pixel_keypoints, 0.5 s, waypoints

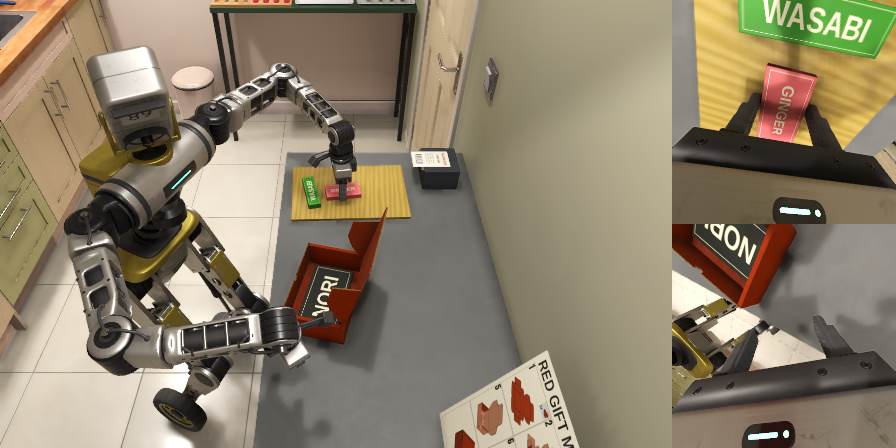R -99 252 1050, -1 36 93, 55 78 -30, 76. L 15 -107 1542, 0 70 72, -14 -71 69, 63. Base. Camera 1053, 0 -70 -71

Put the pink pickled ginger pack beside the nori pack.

R447664500 L504401500502435498506458502 B500500500
